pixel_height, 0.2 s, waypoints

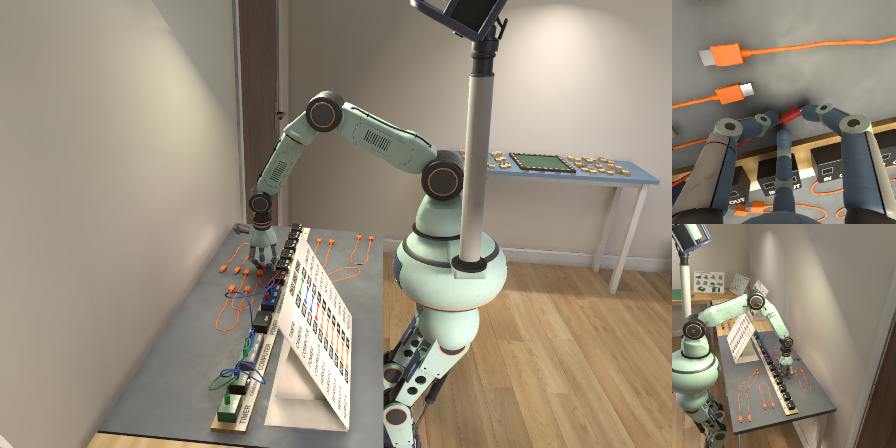R -213 822 1484, -1 99 13, 72 -8 69, 26, tips 0 -16 147, 28 16 146, -13 8 147. Base. Camera 843, 2 41 91, 100 -4 0

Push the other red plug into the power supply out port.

R263263020499500500499t500499499i500500499m500500500
